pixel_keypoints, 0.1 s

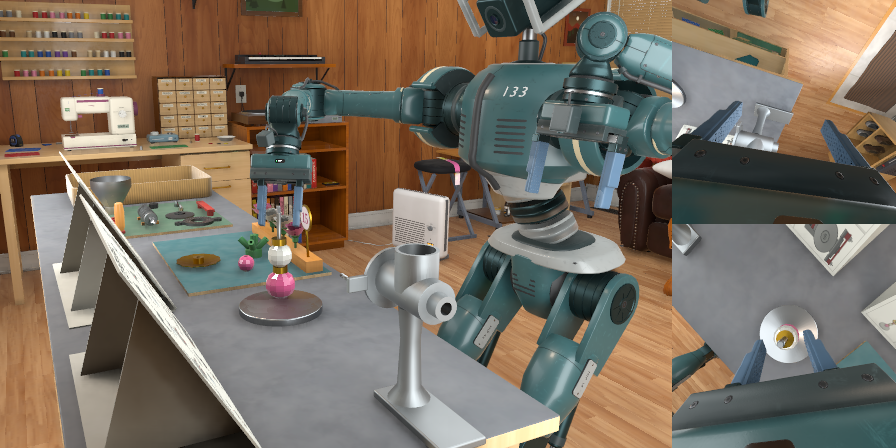R -106 -8 1202, -4 99 -15, -100 -3 7, 53. L 320 -45 896, -17 97 14, 51 21 -83, 110. Base. Camera 467, 0 -97 -25

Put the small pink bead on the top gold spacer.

R446389519461481518423480520 L747321500 B500500500
